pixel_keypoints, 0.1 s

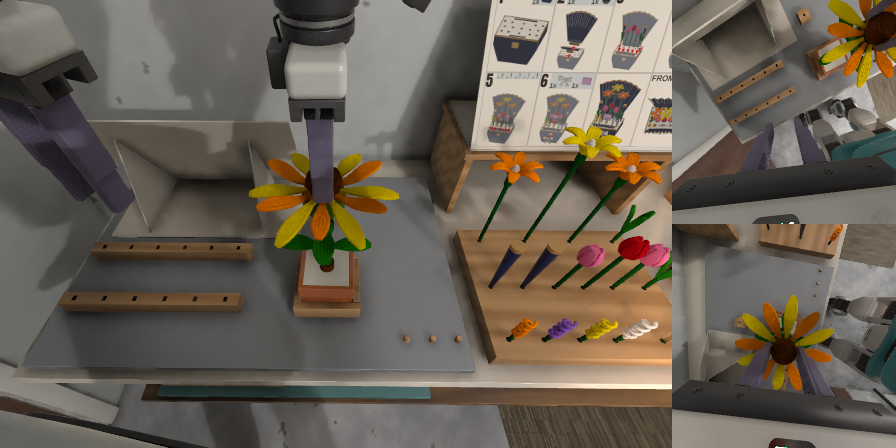R -16 -59 401, 0 64 76, 1 76 -64, 47. L -246 -34 328, 0 65 76, 94 27 -23, 38. Base. Head 11 50. Camera 1331, 0 -65 -76

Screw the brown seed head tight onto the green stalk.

R483290502493408492479451512 L173277501 B500500500
